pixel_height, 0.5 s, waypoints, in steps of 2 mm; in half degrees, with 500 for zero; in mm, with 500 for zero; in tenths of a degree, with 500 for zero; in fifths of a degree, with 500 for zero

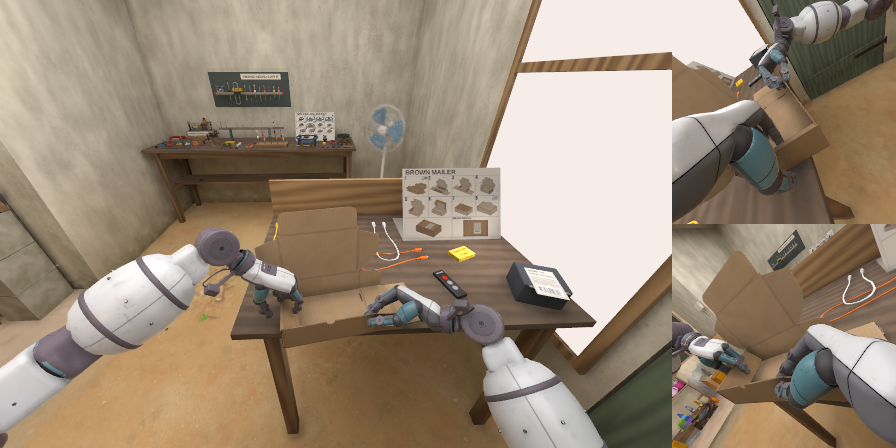R 94 537 413, -91 38 -18, -19 2 98, 0, tips 21 45 152, 29 62 153, 6 63 154. L -148 545 441, 1 100 1, -98 1 -18, 30, tips 21 -23 154, 22 -95 155, 9 -53 89. Base. Head 0 31. Camera 1414, 0 52 85, 100 0 0

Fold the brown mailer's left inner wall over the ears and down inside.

R371316438499500500500t503522491i500489495m500488494 L282315423498500501501t500500500i500501500m499495514 B500500500
